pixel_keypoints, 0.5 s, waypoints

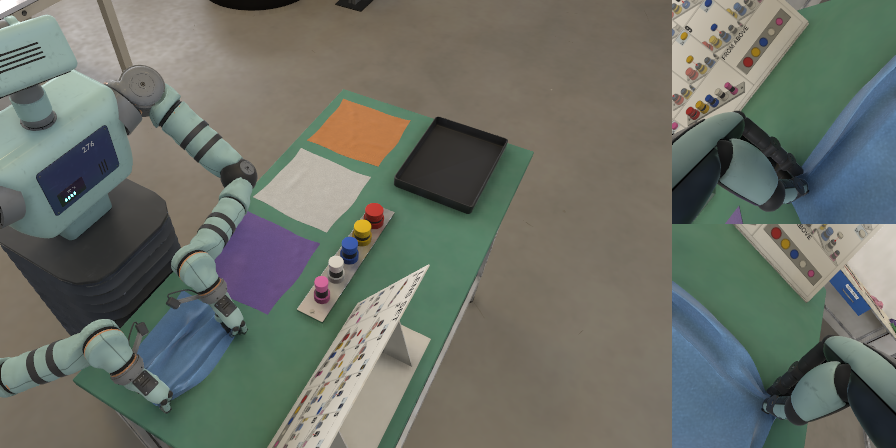R -359 378 1113, 0 65 76, 81 44 -38, 0, tips 13 28 105, 17 39 104, 4 38 105. L -234 255 1220, 0 65 76, -81 -45 38, 0, tips 13 -22 104, 17 -34 102, 3 -36 104. Base. Camera 1103, 0 -65 -76

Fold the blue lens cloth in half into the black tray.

R314726492t501511496i500494497m500497498 L389618492396657492401662494t500493498i499501499m500500500 B500500500
